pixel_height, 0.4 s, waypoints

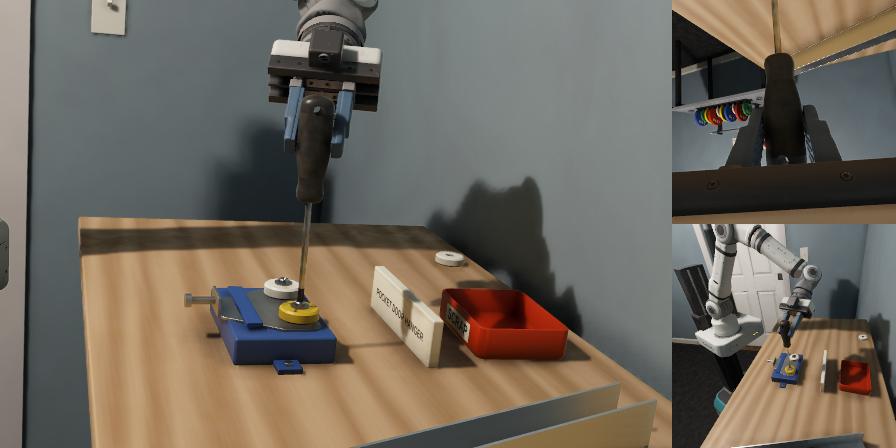R -7 133 863, -5 57 -82, 100 -1 -7, 33. Base. Camera 344, 2 24 97, 100 -10 0

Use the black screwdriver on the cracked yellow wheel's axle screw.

R313145205501481501467 B500500500
